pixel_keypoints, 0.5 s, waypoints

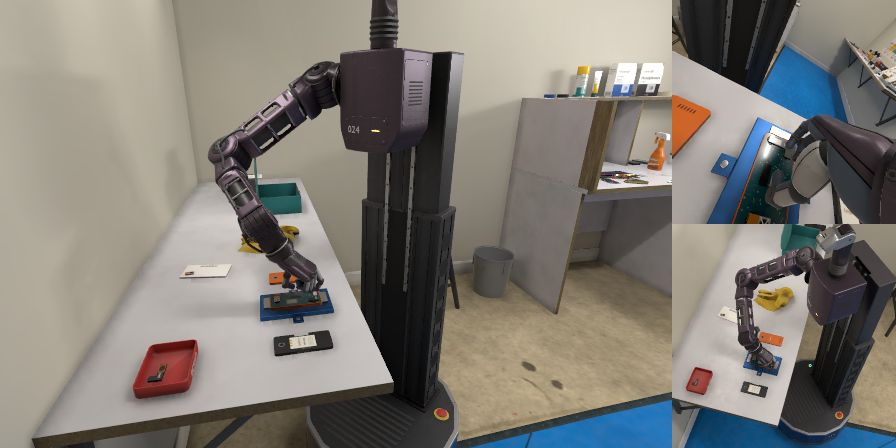R -84 160 892, -11 87 48, 99 12 1, 20, tips 14 18 91, 13 65 93, 6 37 62, -9 33 56, -18 33 50. Base. Camera 1257, -1 -94 -34

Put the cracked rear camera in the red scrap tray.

R446533501446592510456599489t500500500i501496498m500500500r500500500l500500500 B500500500
